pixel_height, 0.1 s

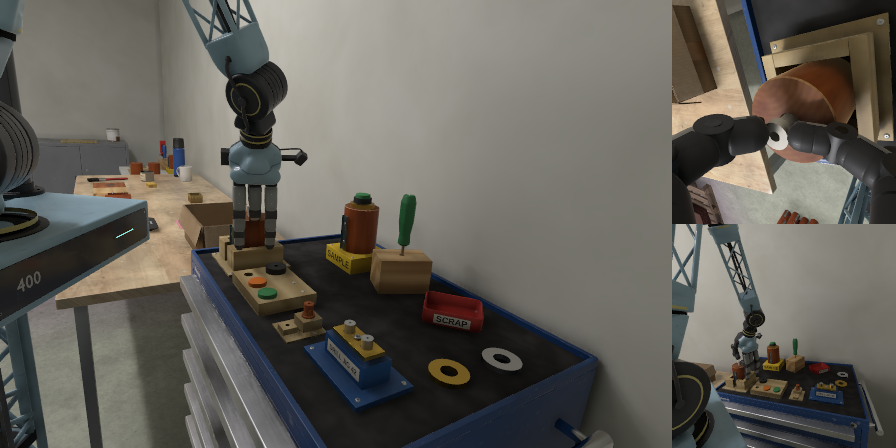R -166 213 843, -11 87 48, 20 49 -85, 12, tips 0 -23 159, 30 95 176, 0 13 158, -30 95 176. Camera 339, 2 27 96, 100 -7 0

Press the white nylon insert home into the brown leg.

R253210120501500500488t500505497i500500500m500496498r500500500
